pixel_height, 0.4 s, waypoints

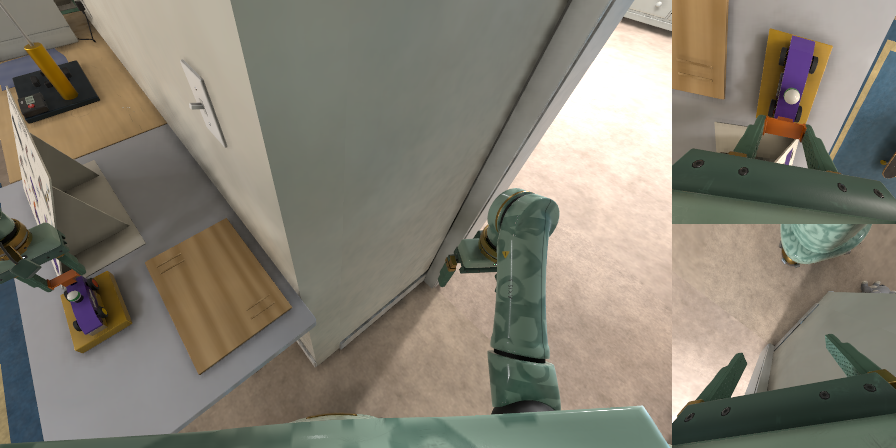R 279 570 276, 0 100 0, -100 0 -5, 110. L -553 558 274, 0 100 0, -78 0 -62, 50. Base. Camera 660, 0 81 59, 100 0 0

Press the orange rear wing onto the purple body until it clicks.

R471278090 L064277093500500500489 B500500500
